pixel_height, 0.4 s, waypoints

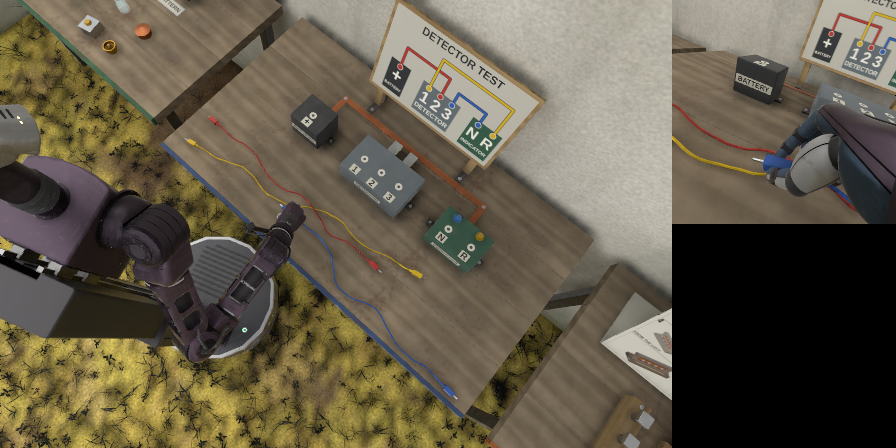R -131 1137 362, -20 88 42, 65 -20 73, 3, tips 12 28 104, 13 50 106, 5 37 55, -8 33 49, -18 33 44. Base. Camera 1204, 1 96 27, 100 -1 0

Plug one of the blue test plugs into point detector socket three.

R301202091495498463497t501509497i501491497m500501498r500501499l500501499 B500500500
